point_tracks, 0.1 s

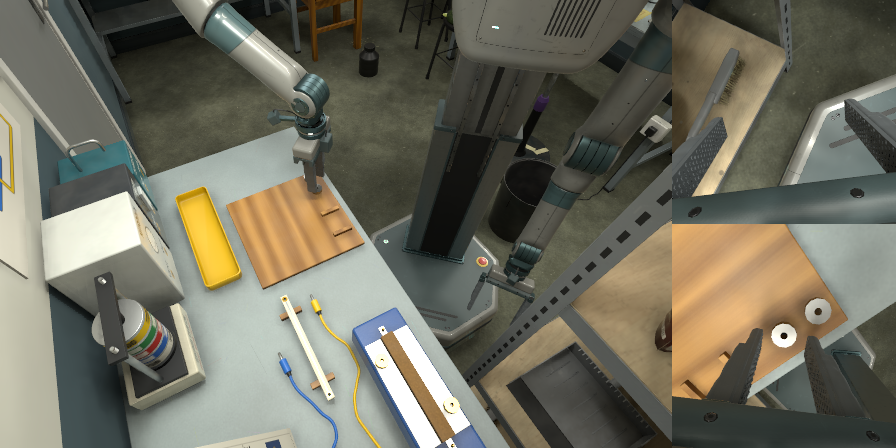R -52 -115 1011, 2 58 82, 31 -78 54, 46. L 505 296 1258, -22 85 49, -88 -38 27, 128. Base. Camera 1667, -2 -57 -82
0: (312.0, 145.0, 0.913)
1: (310.6, 188.2, 0.993)
2: (319.3, 170.1, 1.029)
10: (506.1, 285.6, 1.200)
11: (467.9, 303.9, 1.278)
12: (513.0, 324.2, 1.238)
base: (0.000, 0.000, 0.000)

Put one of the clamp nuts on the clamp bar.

0: (312.6, 153.7, 0.936)
1: (311.4, 195.3, 1.016)
2: (319.6, 177.2, 1.052)
10: (506.1, 285.7, 1.200)
11: (467.9, 303.9, 1.278)
12: (513.0, 324.3, 1.238)
